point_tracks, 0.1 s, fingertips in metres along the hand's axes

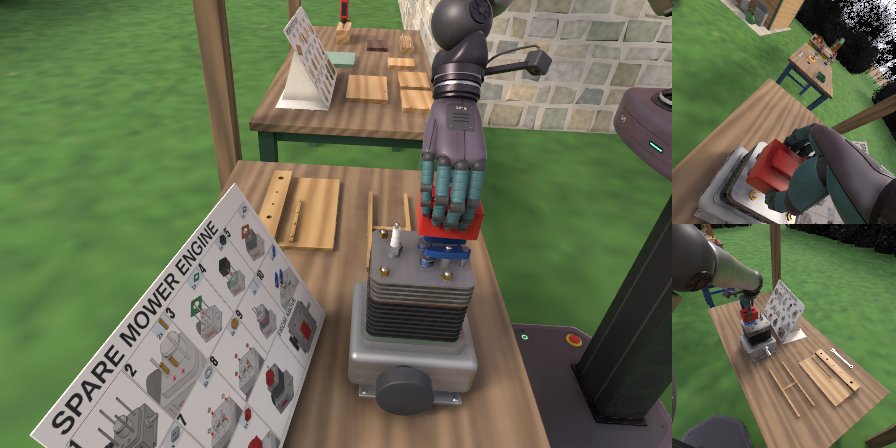R 161 -26 604, -3 80 60, -8 59 -80, 60, tips 15 9 124, 21 84 126, 4 84 125, -12 84 122, -27 83 109. Base. Camera 628, 3 -81 -59
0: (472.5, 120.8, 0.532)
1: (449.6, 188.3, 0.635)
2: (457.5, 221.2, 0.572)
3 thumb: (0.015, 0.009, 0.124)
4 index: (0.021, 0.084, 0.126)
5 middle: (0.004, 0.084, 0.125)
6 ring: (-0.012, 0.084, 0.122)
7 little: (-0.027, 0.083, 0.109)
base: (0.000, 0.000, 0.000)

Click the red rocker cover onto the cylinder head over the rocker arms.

0: (473.8, 132.7, 0.528)
1: (450.6, 202.1, 0.625)
2: (459.2, 229.8, 0.572)
3 thumb: (0.014, 0.021, 0.123)
4 index: (0.021, 0.079, 0.126)
5 middle: (0.004, 0.080, 0.125)
6 ring: (-0.012, 0.082, 0.122)
7 little: (-0.027, 0.081, 0.109)
